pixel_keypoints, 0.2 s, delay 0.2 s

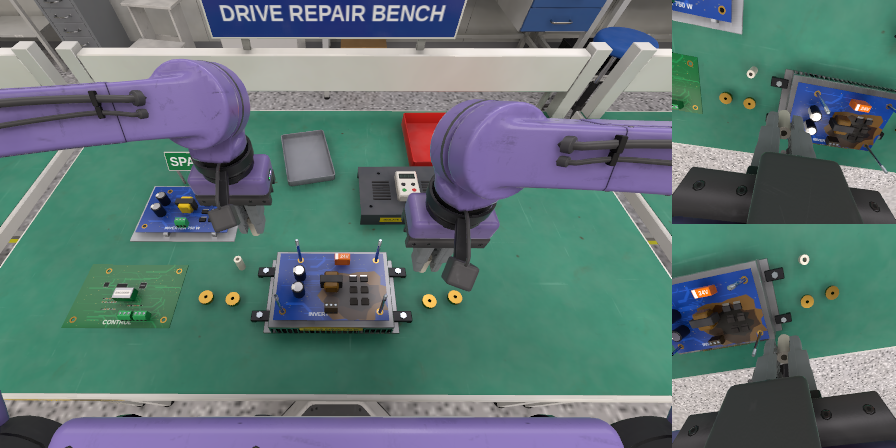R 131 52 440, -1 57 82, 100 1 1, 14. L -132 -3 476, 1 56 83, 100 0 -1, 14. Base. Head 0 56. Camera 572, 0 -57 -82

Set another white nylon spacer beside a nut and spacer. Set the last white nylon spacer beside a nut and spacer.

R665452668624522633641522633 L322449575365518560348518560 B500500500 E500500
